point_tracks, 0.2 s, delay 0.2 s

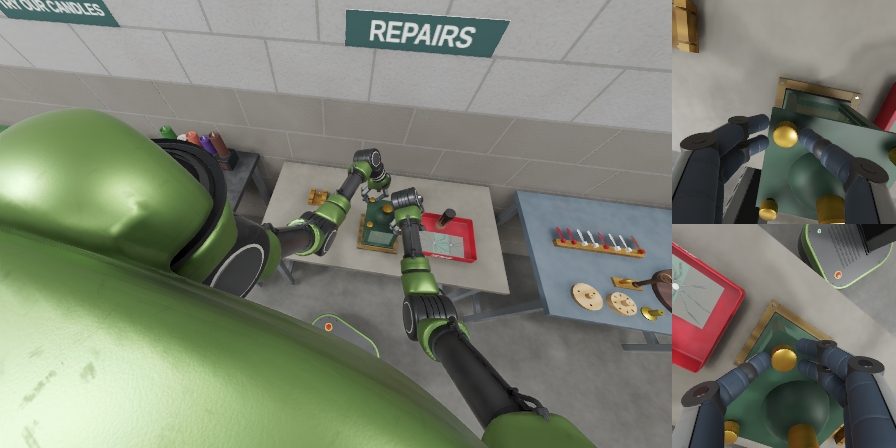R 264 15 919, -8 52 85, -87 39 -31, 25, tips 0 -21 145, 12 20 146, -12 21 146. L 161 -112 986, -9 48 88, 99 10 4, 28, tips 0 23 145, 12 -23 146, -12 -22 146. Base. Camera 1018, 0 -48 -88
0: (409.8, 210.2, 0.817)
1: (403.5, 224.6, 0.926)
2: (395.0, 228.9, 0.912)
3: (0.000, -0.021, 0.145)
4: (0.012, 0.020, 0.146)
5: (-0.012, 0.021, 0.146)
10: (378.4, 180.0, 0.881)
11: (376.9, 198.1, 0.987)
12: (366.1, 196.9, 0.985)
13: (0.000, 0.023, 0.145)
14: (0.012, -0.023, 0.146)
15: (-0.012, -0.022, 0.146)
base: (0.000, 0.000, 0.000)

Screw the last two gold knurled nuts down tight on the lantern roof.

0: (407.9, 209.6, 0.821)
1: (400.2, 222.1, 0.934)
2: (398.8, 231.6, 0.909)
3: (0.000, -0.022, 0.145)
4: (0.012, 0.021, 0.146)
5: (-0.012, 0.022, 0.146)
10: (377.5, 179.1, 0.886)
11: (375.3, 194.8, 0.998)
12: (368.3, 200.8, 0.979)
13: (0.000, 0.022, 0.145)
14: (0.012, -0.022, 0.146)
